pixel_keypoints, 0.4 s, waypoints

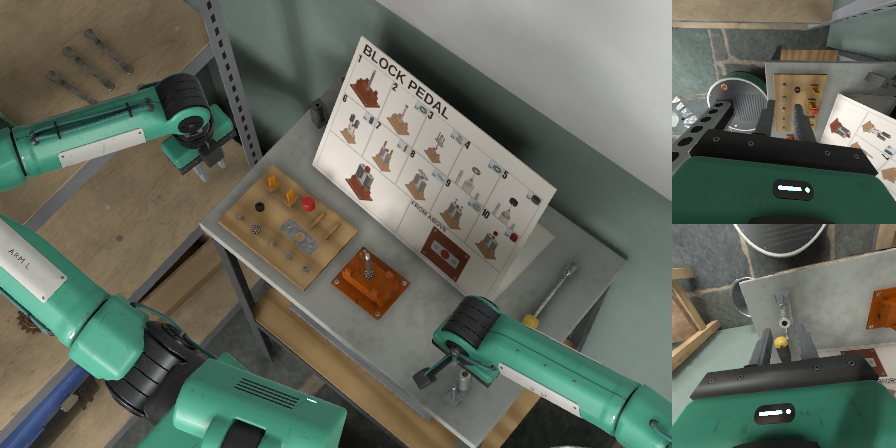R 210 230 1793, 7 40 92, -75 -59 31, 35. L -209 -96 1878, 11 41 91, 77 -61 19, 27. Base. Camera 1857, -7 -40 -91

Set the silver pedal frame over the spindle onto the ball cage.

R632679500642729500616697500 L351359506375397507353421507 B500500500
